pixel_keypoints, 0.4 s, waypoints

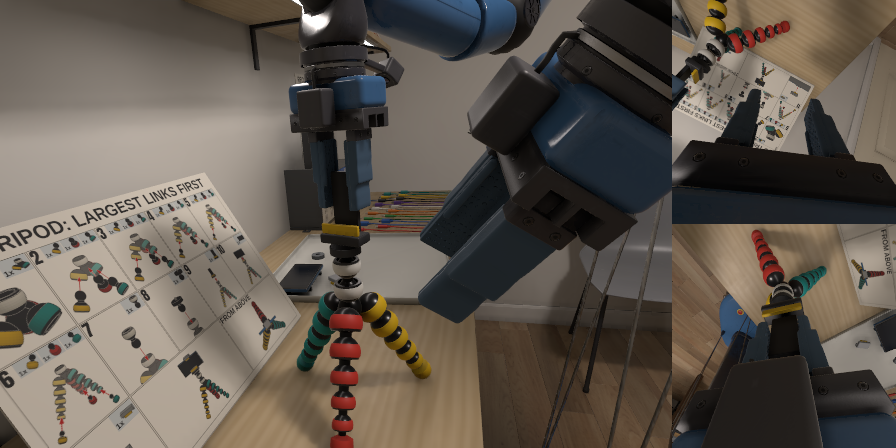R 9 -30 457, 8 96 26, -80 -9 59, 31. L 71 24 258, -45 68 58, -18 56 -81, 50. Base. Camera 1167, -8 -96 -26

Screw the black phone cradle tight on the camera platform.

R501292495517467486503457504 L768314501613616500609508500 B500500500
